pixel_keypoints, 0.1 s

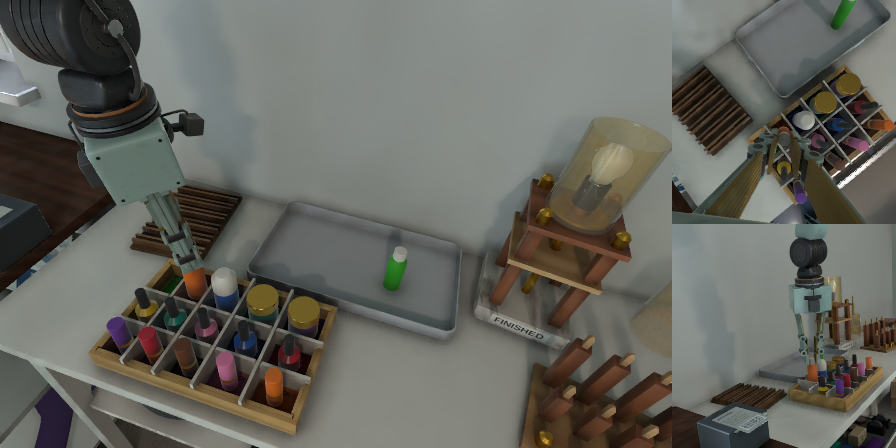R -236 45 602, 3 69 72, 47 63 -62, 22. Base. Camera 589, 9 -74 -67

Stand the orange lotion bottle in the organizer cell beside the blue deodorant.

R325467516350539510355560519 B500500500
